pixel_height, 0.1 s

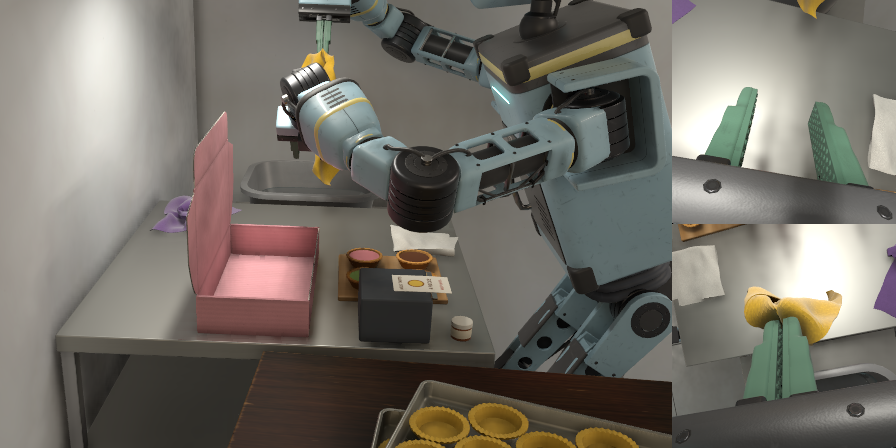R -22 218 1654, -2 87 -50, -100 -1 3, 1. L -39 380 1416, 1 71 70, 100 1 -3, 40. Base. Camera 580, 1 35 94, 100 -3 0

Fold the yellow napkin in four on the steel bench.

R322049362500500500499
